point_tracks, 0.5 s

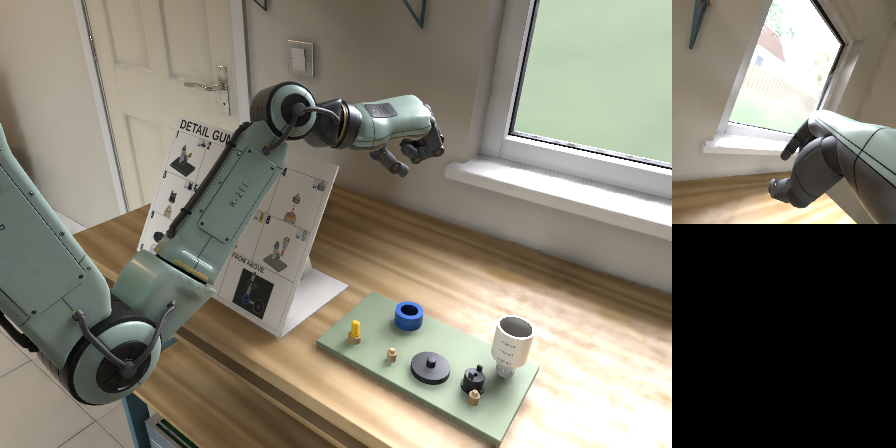R 130 -107 787, 44 49 75, 84 -53 -14, 20, tips 19 29 149, 20 84 150, 7 53 89, -13 48 80. Camera 565, 2 -87 -49
0: (389.0, 107.3, 0.697)
1: (404.4, 164.0, 0.790)
2: (425.8, 150.3, 0.784)
3: (0.019, 0.029, 0.149)
4: (0.020, 0.084, 0.150)
5: (0.007, 0.053, 0.089)
6: (-0.013, 0.048, 0.080)

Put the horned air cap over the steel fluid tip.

0: (422.4, 159.7, 0.642)
1: (437.4, 216.7, 0.730)
2: (463.9, 208.8, 0.715)
6: (-0.013, 0.048, 0.079)
